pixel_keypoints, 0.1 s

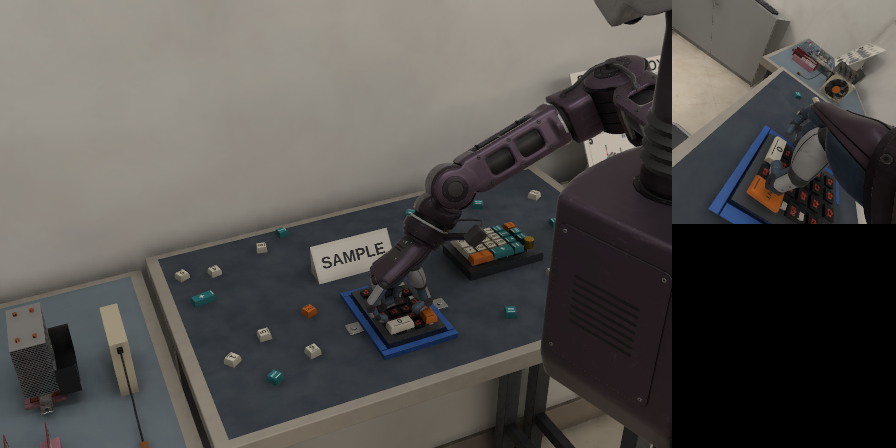R 90 135 1152, 8 93 37, -92 21 -33, 26, tips 13 12 91, 14 64 92, 5 36 57, -8 34 51, -18 34 46. Base. Camera 758, -4 -85 -52

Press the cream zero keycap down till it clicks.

R560519501586622503562637506t501501500i500501500m500500504r500499502l500499502 B500500500
